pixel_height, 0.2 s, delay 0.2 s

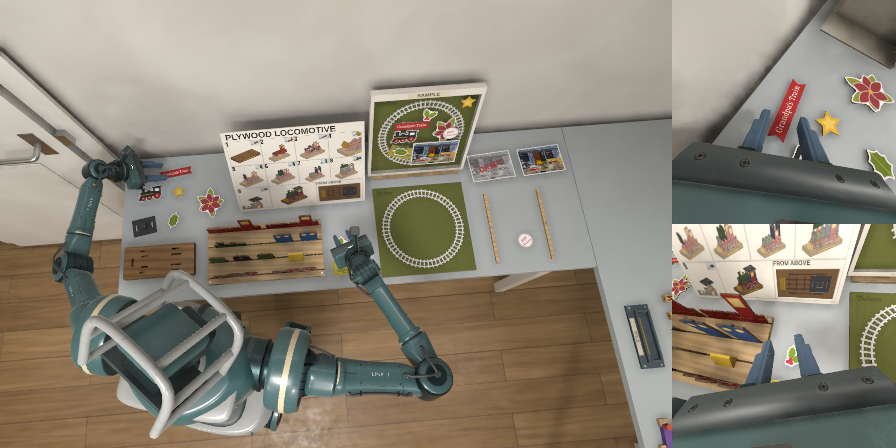R 10 1276 352, -29 70 65, 91 -1 41, 30. L -599 1359 604, 64 71 30, 43 0 -90, 39. Base. Camera 1398, -1 96 29, 100 1 0

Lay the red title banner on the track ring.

R341236122 L163173018500501500500 B500500500
